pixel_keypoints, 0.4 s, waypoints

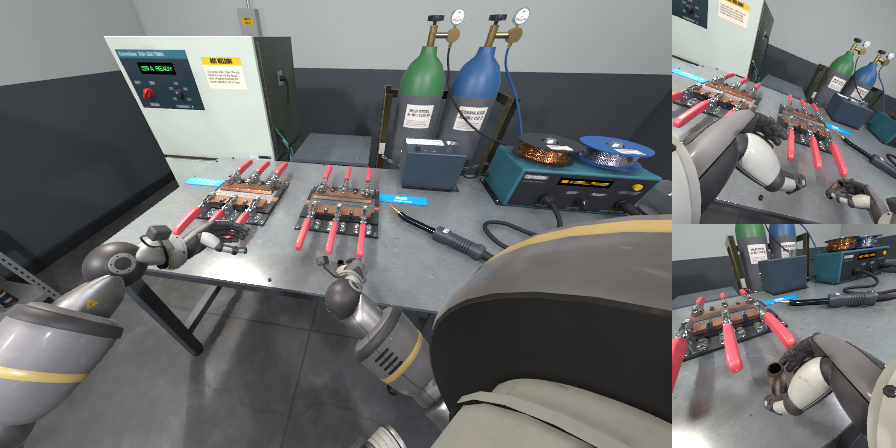R 17 123 632, -42 15 90, 82 -37 44, 42, tips 13 12 104, 18 66 106, 3 67 105, -11 67 102, -23 69 92. L -206 35 496, 86 23 46, 23 62 -75, 50, tips 13 -8 105, 18 -71 105, 3 -71 105, -10 -71 102, -23 -73 92. Head -36 40. Camera 541, 0 -77 -64

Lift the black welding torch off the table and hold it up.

R528565493495572491515555498t500499500i500500500m500500500r500500500l500500500 L343504500405541495408506505t500500500i500500500m500500500r500500500l500500500
